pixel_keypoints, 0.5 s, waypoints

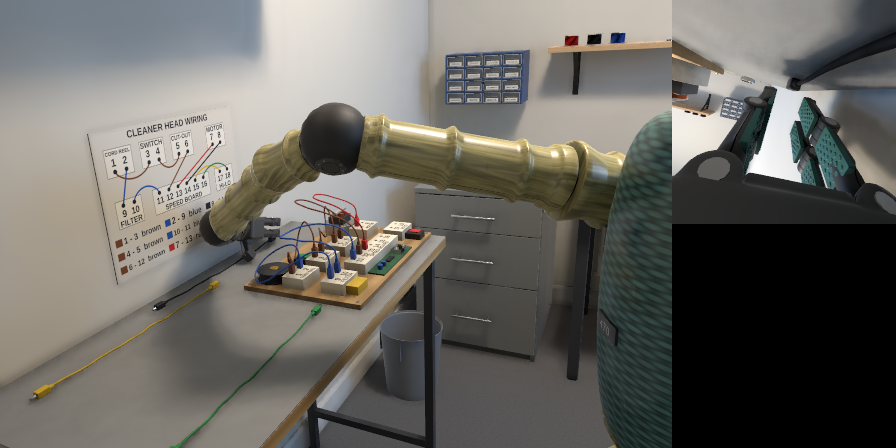R -180 8 1479, 38 0 92, -92 -6 38, 29. Camera 499, -6 -95 -31

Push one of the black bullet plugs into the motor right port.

R408514503439513504425512502
